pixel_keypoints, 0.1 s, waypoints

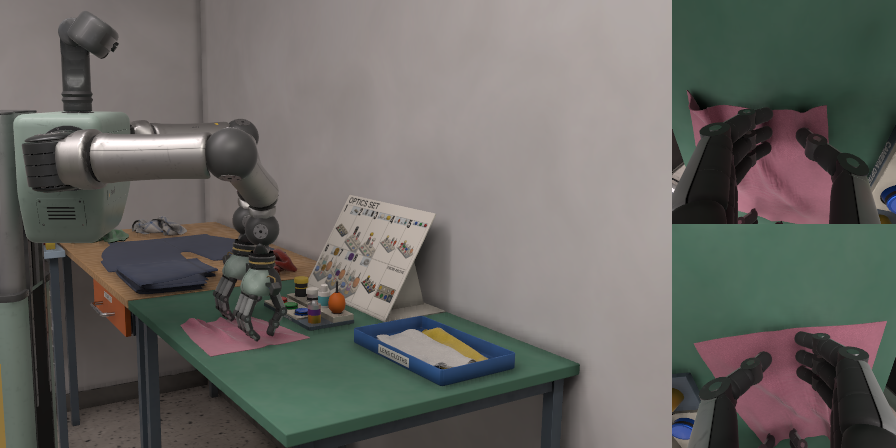R -170 242 1756, -2 99 15, -87 6 -50, 27, tips 0 -23 145, 23 21 146, 0 21 146, -23 21 146. L -248 220 1926, -13 99 10, 85 7 51, 26, tips 0 23 145, 23 -22 147, 0 -21 146, -23 -21 147. Base. Camera 566, 0 -99 -17

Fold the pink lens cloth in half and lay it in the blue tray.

R424581499432656499413658499t500500500i500500500m500500500r500500500 L405563500410632501391633499t500501500i500500500m500500500r500500499 B500500500
